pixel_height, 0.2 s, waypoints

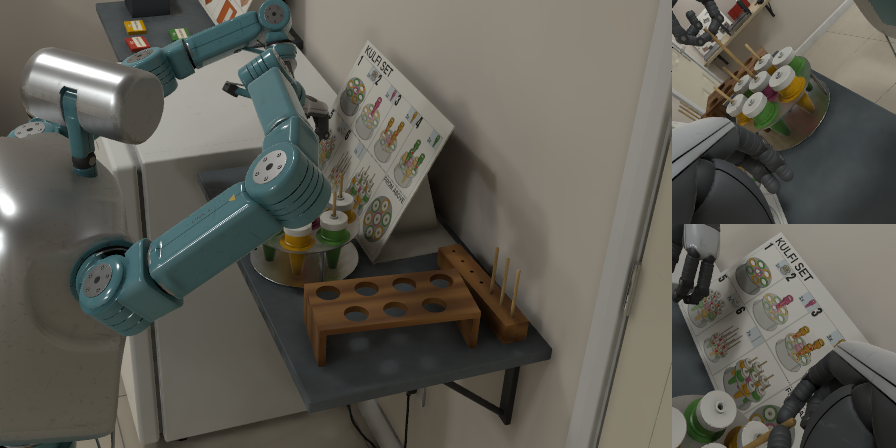R -23 830 1556, 5 100 6, 66 -8 75, 0, tips 18 36 106, 19 54 107, 7 44 69. L -83 922 1831, 0 100 0, -31 0 95, 54, tips 15 -12 124, 22 -81 125, 4 -81 125. Base. Camera 1055, 2 53 85, 100 -3 0

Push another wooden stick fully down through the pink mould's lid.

R307162203501501499500t500500500i499501500m500500500 L281127133500500500501t500500500i500500500m500500500 B500500500
